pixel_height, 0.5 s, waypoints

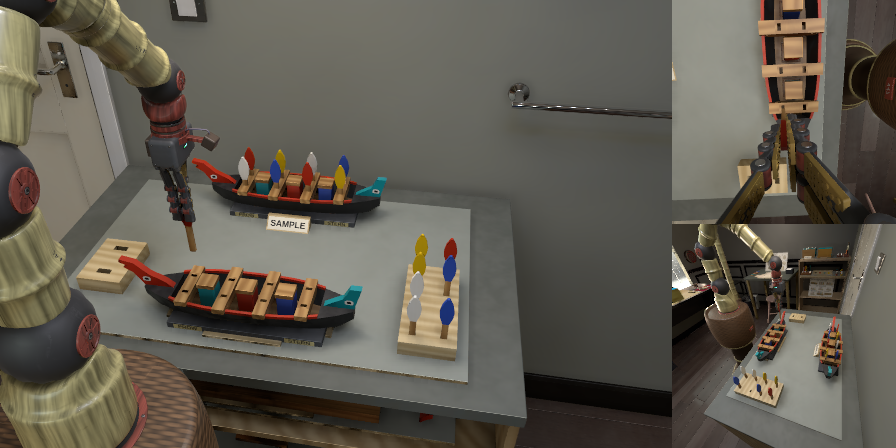R -314 699 1004, 0 100 -1, -18 -1 -98, 6. Base. Camera 966, -1 59 81, 100 1 0

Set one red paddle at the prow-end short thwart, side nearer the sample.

R184233207501500500495 B500500500
